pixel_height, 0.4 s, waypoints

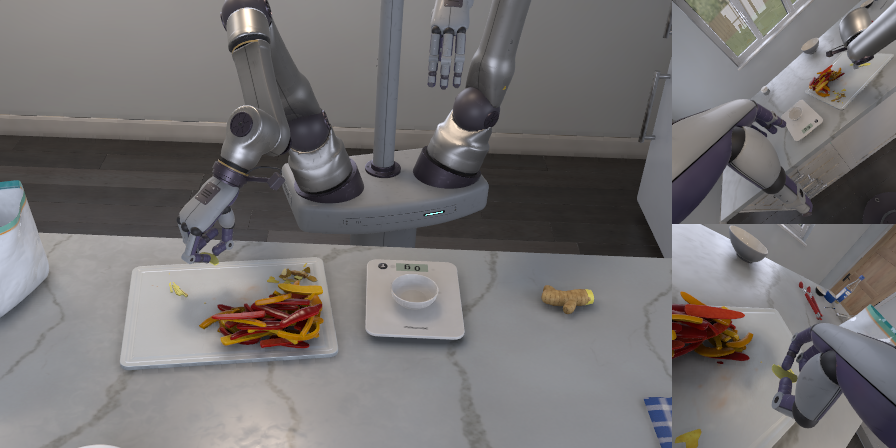R -209 913 1267, 0 100 -1, -73 -1 -68, 0, tips 18 37 113, 24 64 114, 5 32 82, -11 29 72. L 211 654 1554, 0 100 0, 14 0 99, 106, tips 17 12 136, 28 -115 137, 5 -116 138, -18 -116 134. Camera 979, 1 55 84, 100 -2 0

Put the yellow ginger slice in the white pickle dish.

R266246107503493497501t501501499i500497498m500500500r500499501 L439066325500500500500
